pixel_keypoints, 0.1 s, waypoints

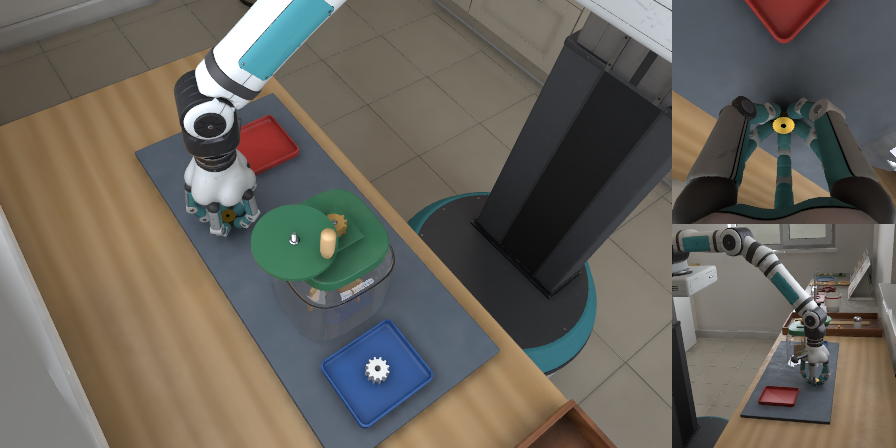R -181 -14 882, -5 55 83, 48 75 -47, 24, tips 0 -21 146, 19 -6 147, 11 16 146, -11 16 146, -20 -6 146. Base. Camera 766, 6 -55 -83

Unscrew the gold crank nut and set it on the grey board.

R382416496385466500398505492t500491500i511496499m506507499r494507500l492497500 B500500500
